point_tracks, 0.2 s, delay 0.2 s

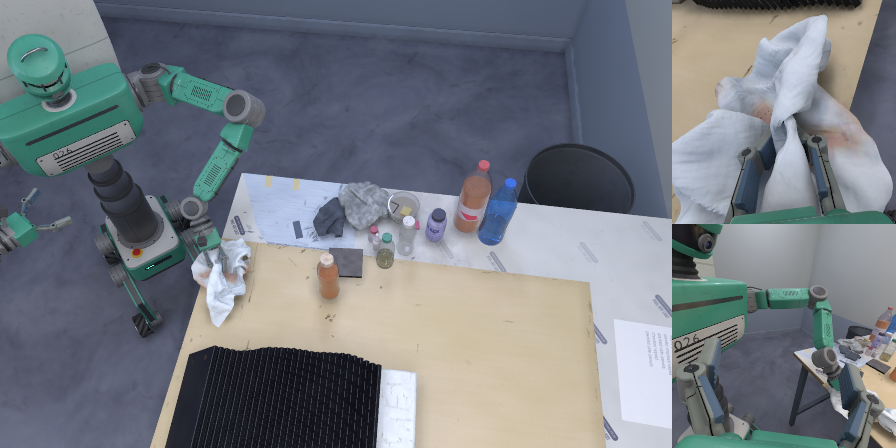R -764 -54 1503, 62 -64 46, 78 56 -27, 116. L -365 146 1756, 35 92 17, -90 38 -20, 4. Base. Camera 2366, -3 -54 -84
0: (14.8, 231.6, 1.447)
1: (37.9, 189.5, 1.521)
2: (70.3, 217.3, 1.485)
10: (205.4, 234.4, 1.735)
11: (216.5, 270.5, 1.754)
12: (223.5, 267.6, 1.759)
base: (0.000, 0.000, 0.000)

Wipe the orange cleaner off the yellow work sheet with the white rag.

0: (15.2, 231.2, 1.447)
1: (38.3, 189.2, 1.522)
2: (70.7, 217.0, 1.485)
10: (227.1, 222.5, 1.758)
11: (237.5, 258.5, 1.777)
12: (245.0, 255.4, 1.782)
